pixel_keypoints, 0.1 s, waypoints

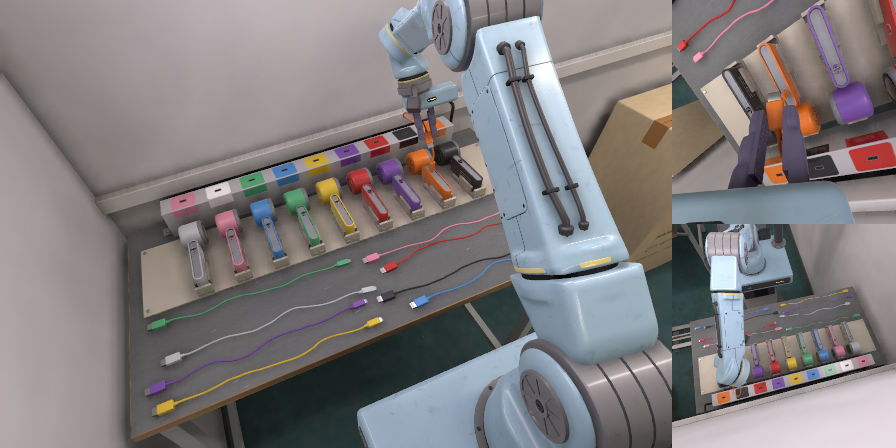R 189 -195 811, 29 85 45, -96 25 15, 15. Base. Camera 640, -8 -67 -73

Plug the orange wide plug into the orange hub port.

R583268499593345530584349525 B500501500
